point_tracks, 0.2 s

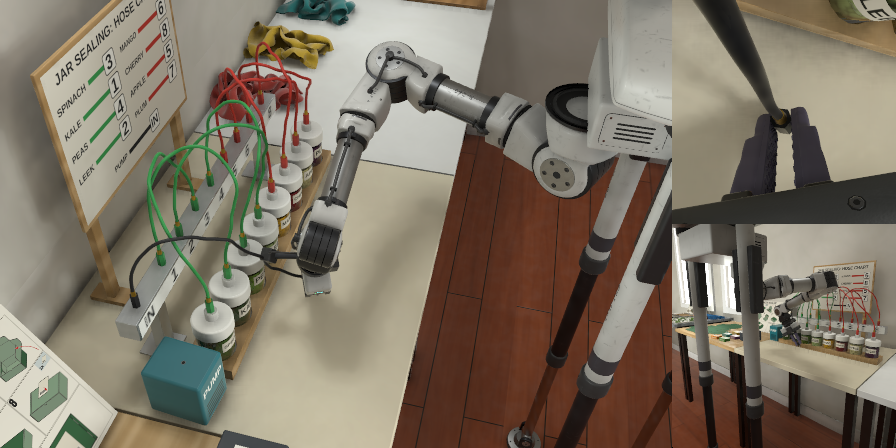R -52 103 1407, -11 30 95, -18 -94 28, 13. Base. Camera 1896, 0 -73 -69
0: (313.6, 259.7, 1.294)
1: (310.1, 283.1, 1.403)
2: (307.4, 267.3, 1.412)
base: (0.000, 0.000, 0.000)

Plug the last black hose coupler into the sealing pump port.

0: (306.3, 258.0, 1.256)
1: (298.3, 282.2, 1.363)
2: (297.3, 272.0, 1.370)
